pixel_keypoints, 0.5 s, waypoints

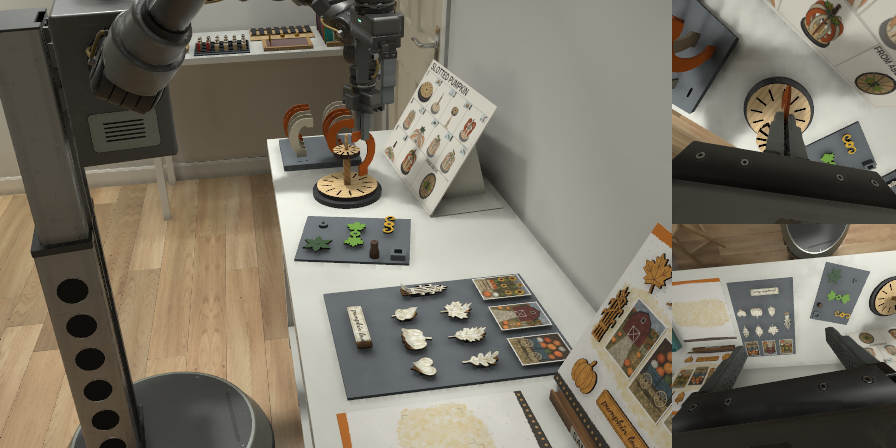R 63 -229 1121, 2 88 48, -29 -45 84, 110. L 70 -228 1727, 2 88 48, 61 37 -70, 3. Base. Camera 783, -2 -88 -48

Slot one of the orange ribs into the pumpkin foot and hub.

R537181500 L526303504528372505524369502 B500500500
